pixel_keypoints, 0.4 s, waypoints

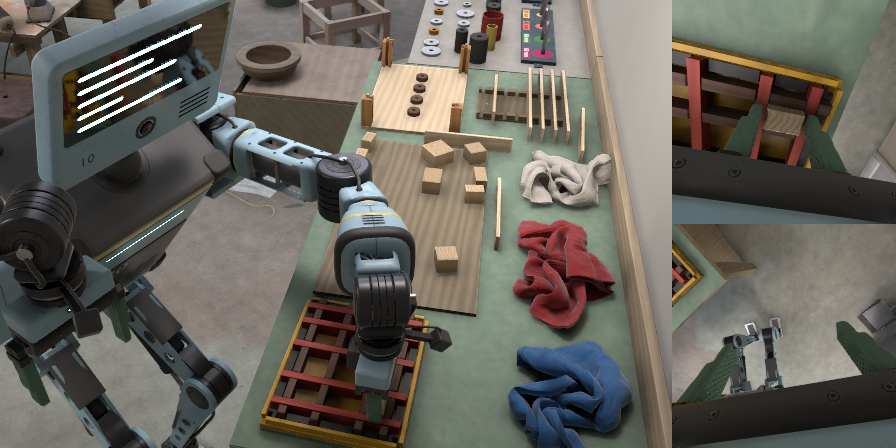R -304 165 853, 1 78 62, -60 50 -62, 110. L 64 265 1073, 2 79 62, -25 60 -76, 47. Base. Camera 930, -1 -78 -62

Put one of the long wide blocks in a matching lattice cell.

L543675496536786494545729498 B500500500
